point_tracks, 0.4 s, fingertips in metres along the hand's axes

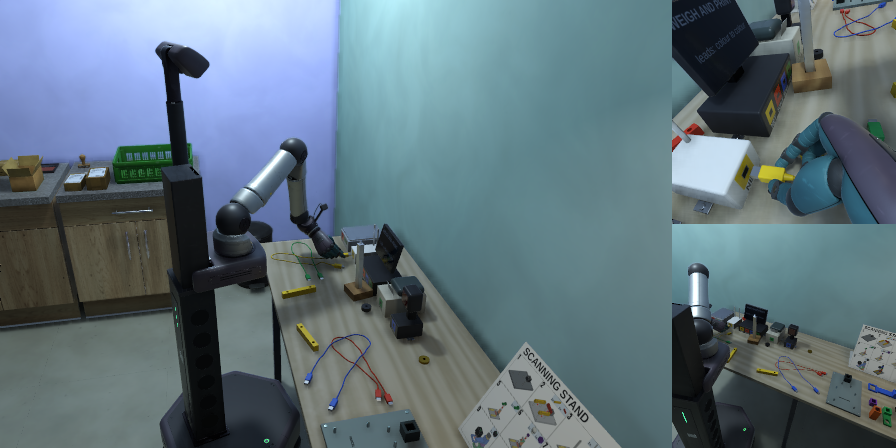R 25 124 2205, 69 56 46, 19 46 -87, 4, tips 15 33 124, 16 58 126, 6 45 63, -10 43 55, -22 42 50. Base. Camera 1096, 2 -90 -43
0: (320.5, 237.2, 2.150)
1: (340.4, 251.9, 2.215)
2: (341.6, 254.9, 2.195)
3 thumb: (0.015, 0.033, 0.124)
4 index: (0.016, 0.058, 0.126)
5 middle: (0.006, 0.045, 0.063)
6 ring: (-0.010, 0.043, 0.055)
7 little: (-0.022, 0.042, 0.050)
base: (0.000, 0.000, 0.000)

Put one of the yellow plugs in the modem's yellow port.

0: (323.5, 236.9, 2.154)
1: (343.5, 251.6, 2.218)
2: (344.5, 254.1, 2.201)
3 thumb: (0.017, 0.049, 0.119)
4 index: (0.019, 0.042, 0.120)
6 ring: (-0.010, 0.044, 0.055)
7 little: (-0.021, 0.041, 0.051)
